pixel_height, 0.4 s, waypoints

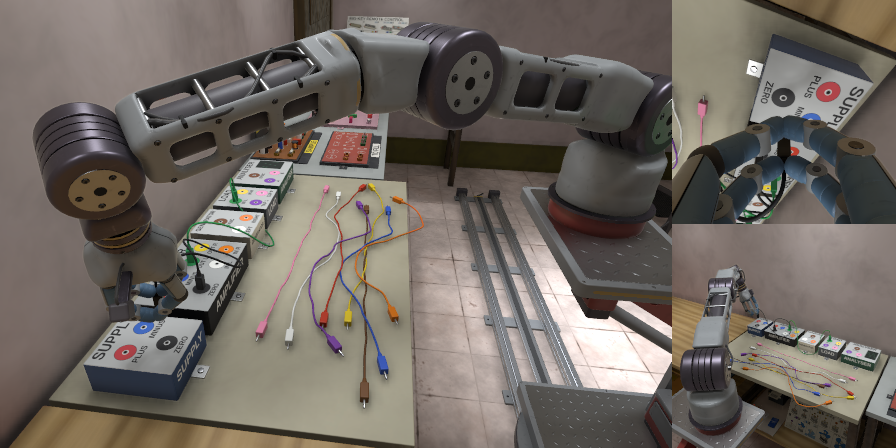R -232 375 451, -9 92 38, -97 0 -23, 0, tips 18 -4 145, 18 4 146, -18 7 147, -18 -8 147. Base. Camera 514, 1 49 87, 100 -2 0

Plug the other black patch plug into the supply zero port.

R155320114500500499500t500531477i500456461m500454461r500546461 B500500500
